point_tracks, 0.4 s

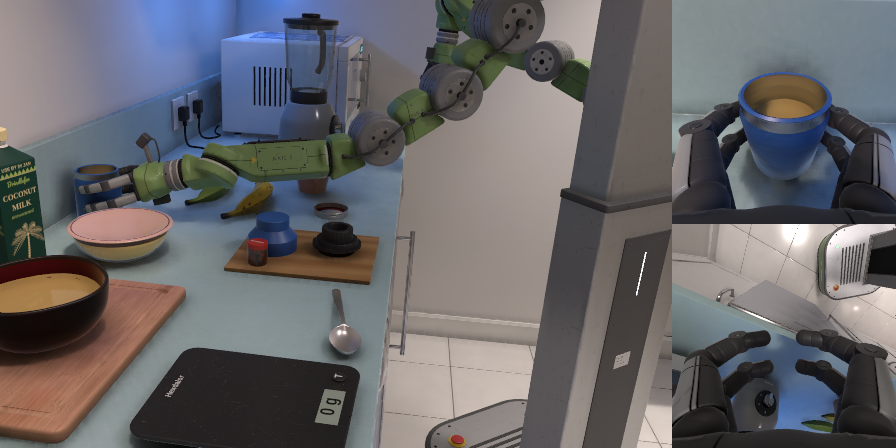R 279 -347 1759, -13 94 31, 33 34 -88, 24, tips 18 -20 131, 18 20 130, -18 20 130, -18 -20 130. L -463 -64 1240, -97 18 16, 9 -33 94, 76, tips 19 46 146, 18 -46 146, -18 -47 147, -18 48 147. Base. Camera 437, 4 -94 -34
0: (443.5, 53.4, 1.721)
1: (431.9, 96.5, 1.779)
2: (439.4, 99.2, 1.739)
3: (0.018, -0.020, 0.131)
4: (0.018, 0.020, 0.130)
5: (-0.018, 0.020, 0.130)
6: (-0.018, -0.020, 0.130)
10: (154.9, 178.5, 1.221)
11: (108.5, 183.5, 1.285)
12: (86.8, 197.6, 1.195)
13: (0.019, 0.046, 0.146)
14: (0.018, -0.046, 0.146)
15: (-0.018, -0.047, 0.147)
16: (-0.018, 0.048, 0.147)
base: (0.000, 0.000, 0.000)

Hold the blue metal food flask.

0: (443.8, 53.3, 1.721)
1: (432.2, 96.5, 1.779)
2: (439.7, 99.1, 1.739)
10: (162.9, 161.1, 1.221)
11: (116.9, 166.8, 1.283)
12: (97.0, 177.5, 1.208)
13: (0.019, 0.020, 0.143)
14: (0.018, -0.003, 0.136)
15: (-0.018, -0.005, 0.137)
16: (-0.018, 0.003, 0.137)
